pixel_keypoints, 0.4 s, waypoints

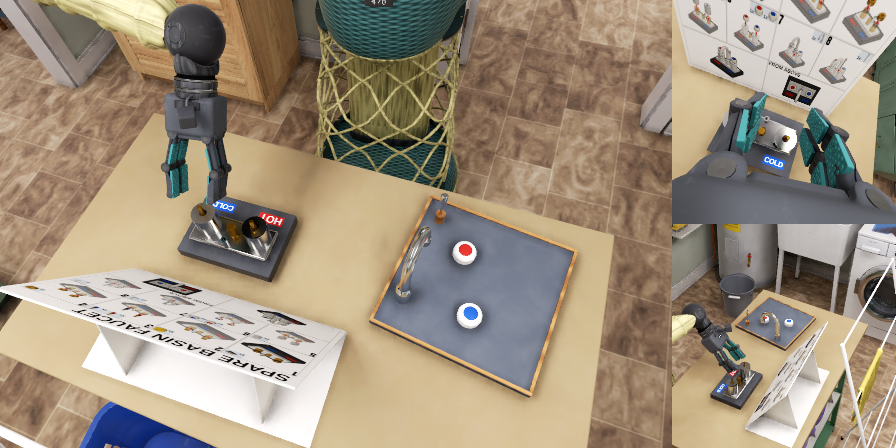R -226 -59 802, -9 93 36, -97 -16 17, 55. Camera 834, -7 -49 -87

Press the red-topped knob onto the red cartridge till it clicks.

R425279376446413382397401385
